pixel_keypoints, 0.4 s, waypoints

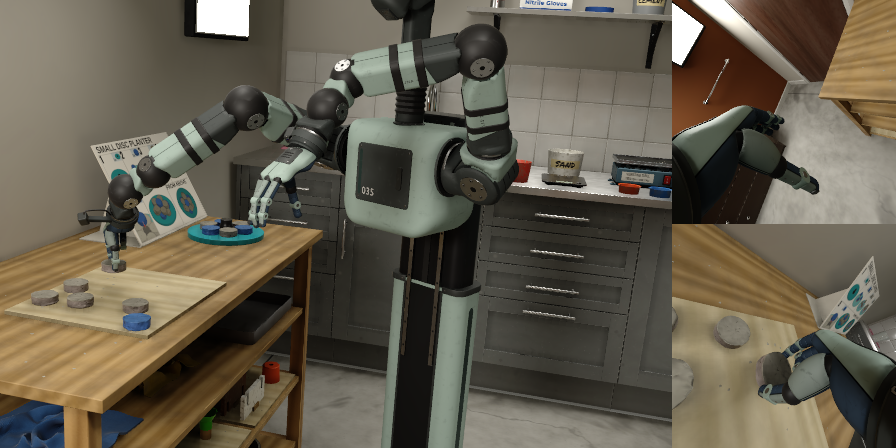R -486 83 1597, -6 97 23, -42 -24 88, 30, tips 13 9 104, 12 68 105, 5 37 55, -8 34 50. L -99 -13 1217, -6 97 23, 68 -13 73, 81, tips 13 10 103, 18 -89 104, 3 -89 105, -11 -90 102. Base. Camera 549, 6 -97 -23

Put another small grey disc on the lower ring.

R300453554301532557299526549t501518497i502482497m500501498r500501498 L443379500461481500417492500 B500500500
